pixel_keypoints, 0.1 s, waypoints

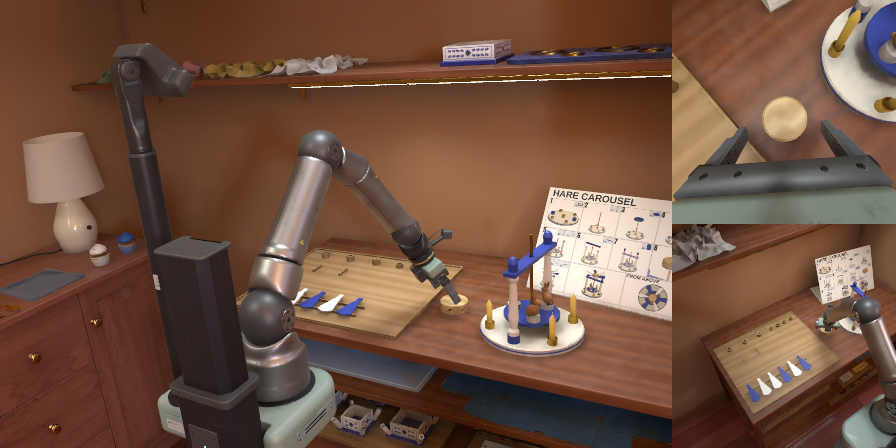R 300 184 1736, 53 74 41, 33 27 -90, 104. Camera 1594, -10 -94 -32

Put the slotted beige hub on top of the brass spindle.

R589557502599590502621616502
